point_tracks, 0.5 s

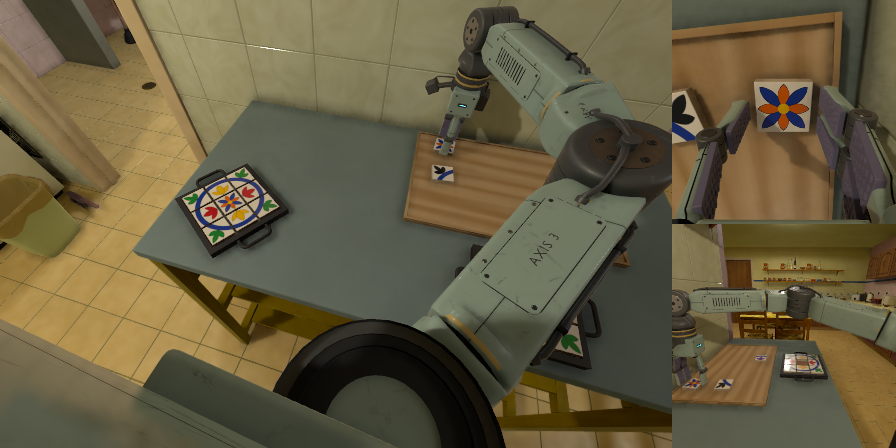R 278 -209 727, 0 57 82, 36 -77 53, 58. Base. Head 20 55. Camera 511, 0 -57 -82
0: (463.7, 94.0, 0.628)
1: (443.8, 148.9, 0.706)
2: (448.8, 129.6, 0.748)
base: (0.000, 0.000, 0.000)
head: (0.355, 0.960)

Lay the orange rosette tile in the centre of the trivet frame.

0: (462.7, 95.7, 0.632)
1: (443.7, 147.4, 0.715)
2: (447.4, 133.3, 0.746)
